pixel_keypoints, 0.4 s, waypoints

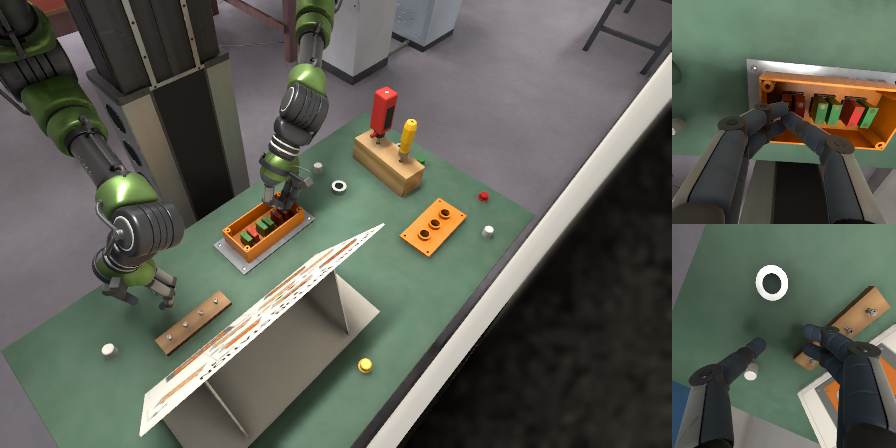R -355 142 738, -6 61 79, 100 0 7, 40, tips 0 -29 145, 12 28 146, -12 28 146. L -123 -50 898, -6 60 80, -68 56 -47, 0, tips 0 7 145, 12 -4 146, -12 -4 147. Base. Camera 1604, 6 -61 -79

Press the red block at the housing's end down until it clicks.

R289561500295611500331610500t500499500i500500500m500500500 L444419522t500499500i500501499m500501500 B500500500
